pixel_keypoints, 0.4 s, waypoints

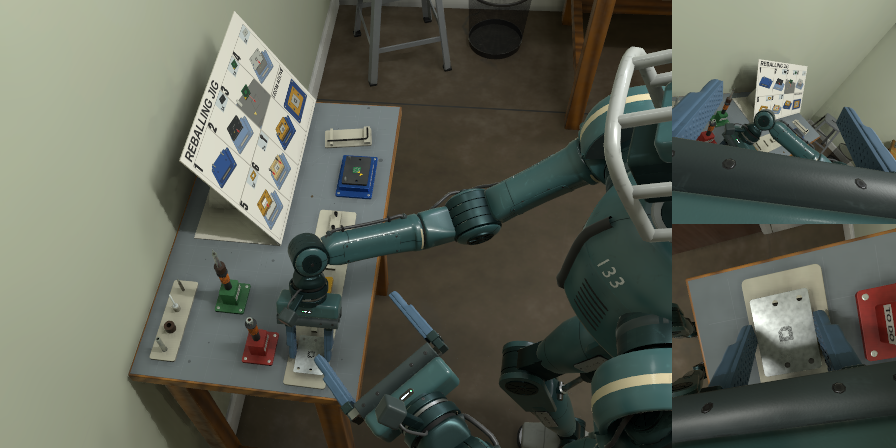R -48 238 1326, 0 89 46, -99 -7 15, 55. L 31 135 875, -53 -62 58, 76 -65 0, 110. Base. Camera 1240, -9 -57 -82

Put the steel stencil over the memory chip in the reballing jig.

R472582483492668484455663483 L582774500 B500500500
